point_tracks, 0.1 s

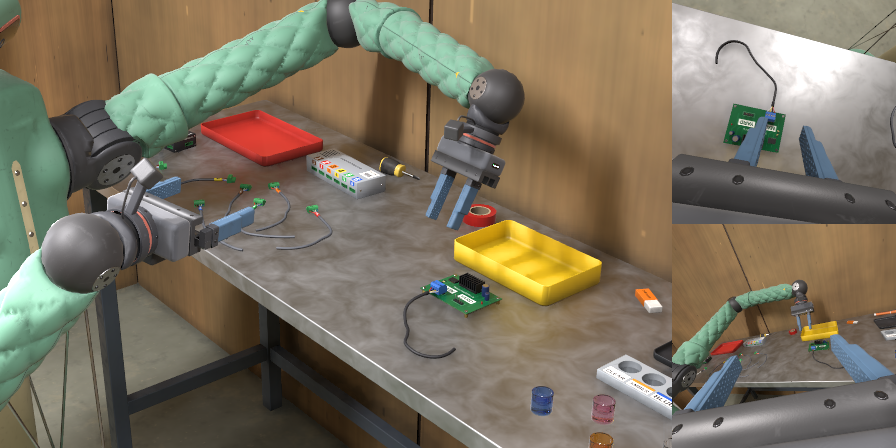R -159 -27 1393, 57 -29 77, 81 33 -48, 110. L 174 -12 1801, -39 92 10, -60 -34 72, 41. Camera 888, -1 -90 -43
0: (138.4, 228.9, 1.301)
1: (168.2, 184.7, 1.424)
2: (247.2, 217.9, 1.361)
10: (473.3, 146.8, 1.789)
11: (430.7, 209.5, 1.823)
12: (456.1, 222.0, 1.779)

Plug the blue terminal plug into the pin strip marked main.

done
